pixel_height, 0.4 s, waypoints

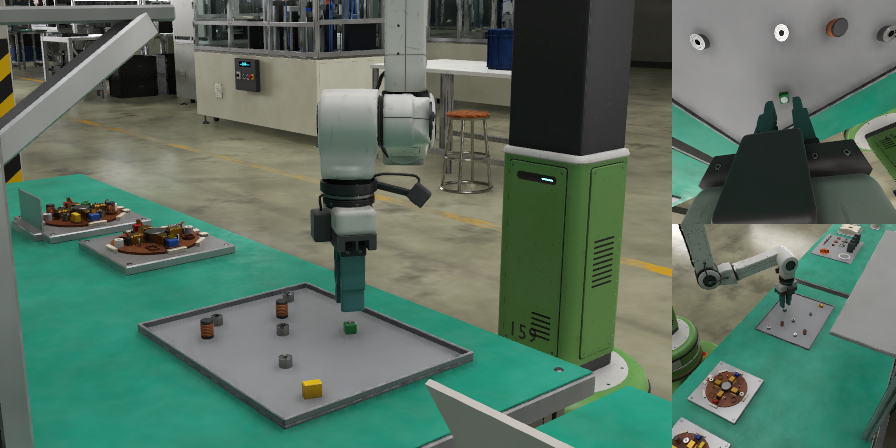R 13 359 1022, 0 100 -1, -19 1 98, 25. Base. Camera 411, 0 25 97, 100 1 0

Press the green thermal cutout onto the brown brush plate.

R349318022500501500500 B500500500
